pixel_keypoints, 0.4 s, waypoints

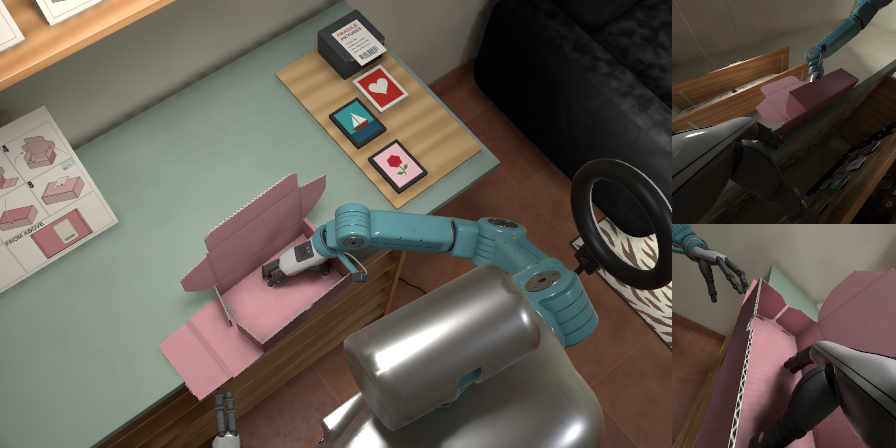R -80 108 1447, -6 38 92, -98 15 -12, 96, tips 16 -11 123, 21 105 125, 5 107 125. L -216 386 1409, -13 -55 82, 5 82 56, 96, tips 15 12 123, 21 -104 125, 4 -106 126. Base. Camera 2191, 3 -43 -90

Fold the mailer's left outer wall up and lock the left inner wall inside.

R464551508487574507438586508t504504501i500501500m501498501 L389832485391788486382729485t500499501i500499500m500501500 B500500500
